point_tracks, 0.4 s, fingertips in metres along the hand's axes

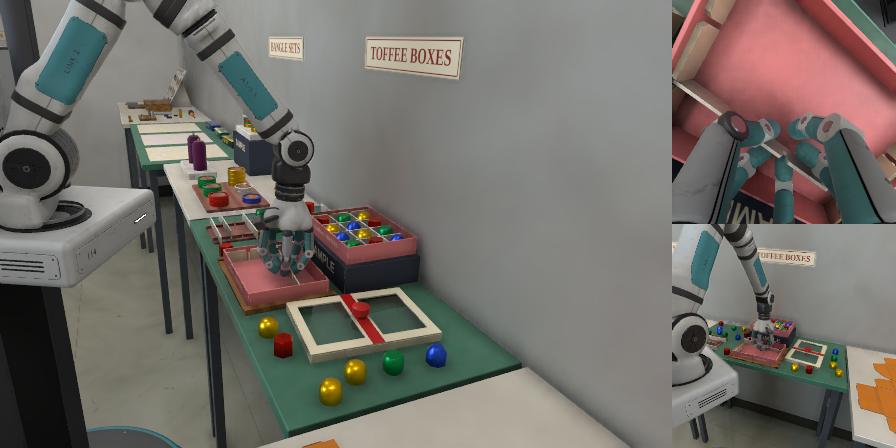R -109 89 1039, -10 95 29, -12 -31 94, 24, tips 0 -20 147, 19 -6 147, 12 16 146, -12 16 147, -19 -6 146. Base. Camera 473, 3 -94 -34
0: (287.4, 210.7, 1.004)
1: (283.5, 269.1, 1.018)
2: (283.0, 261.1, 1.060)
3 thumb: (0.000, -0.020, 0.147)
4 index: (0.019, -0.006, 0.147)
5 middle: (0.012, 0.016, 0.146)
6 ring: (-0.012, 0.016, 0.147)
7 little: (-0.019, -0.006, 0.146)
base: (0.000, 0.000, 0.000)

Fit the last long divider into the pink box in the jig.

0: (286.5, 210.5, 1.002)
1: (282.6, 269.0, 1.017)
2: (282.1, 260.9, 1.059)
4 index: (0.018, -0.006, 0.146)
5 middle: (0.011, 0.016, 0.146)
7 little: (-0.020, -0.007, 0.147)
